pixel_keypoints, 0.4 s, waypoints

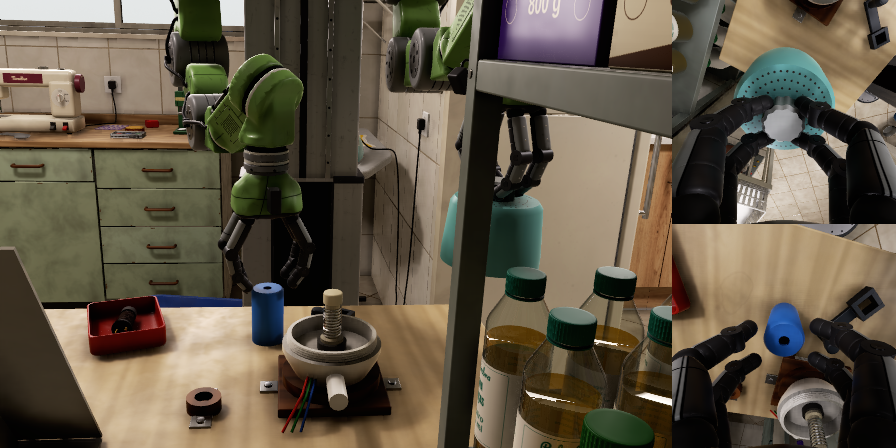R -96 72 864, -3 96 28, 94 -7 33, 47, tips 18 -32 146, 18 32 147, -18 32 147, -18 -32 146. L 196 -48 745, -3 96 27, -53 -25 81, 18, tips 19 16 146, 18 -18 146, -18 -15 146, -18 13 145. Base. Camera 409, 2 -96 -28

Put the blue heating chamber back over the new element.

R430478508405605506455597508t500500500i500500500m500500500r500501500 L671288500653437492668442508t497472484i506539476m506535479r506468481 B500500500
